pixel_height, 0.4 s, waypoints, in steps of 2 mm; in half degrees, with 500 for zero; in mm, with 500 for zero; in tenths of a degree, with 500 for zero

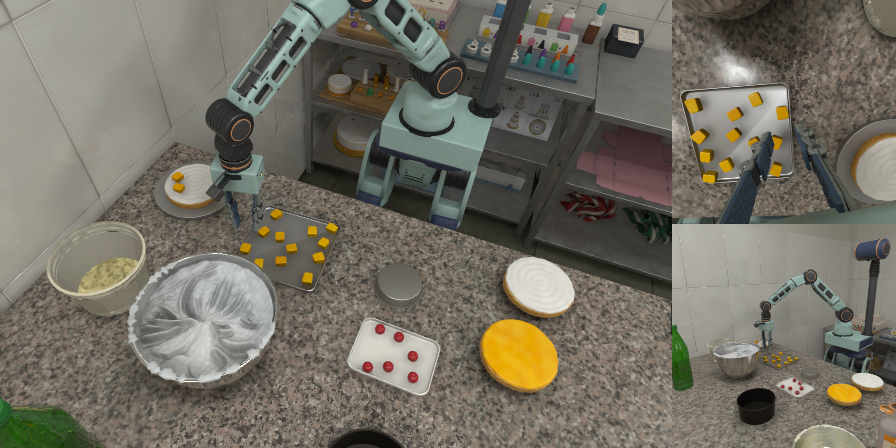R -178 825 710, 0 100 1, -99 0 15, 37. Base. Camera 1784, 3 76 65, 100 -3 0

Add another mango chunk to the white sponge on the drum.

R278247467499488499500 B500500500
